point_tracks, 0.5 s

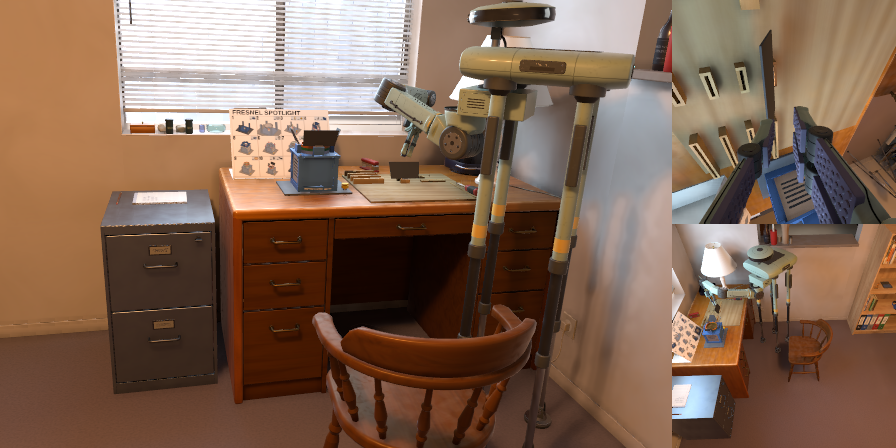R 285 -294 2412, -35 93 -14, 25 -6 -97, 18. Base. Camera 576, 5 -95 -31
0: (414.4, 124.4, 2.429)
1: (403.1, 151.8, 2.430)
2: (406.5, 150.2, 2.394)
base: (0.000, 0.000, 0.000)

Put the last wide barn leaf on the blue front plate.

0: (418.6, 127.6, 2.453)
1: (407.4, 154.7, 2.452)
2: (410.8, 152.9, 2.415)
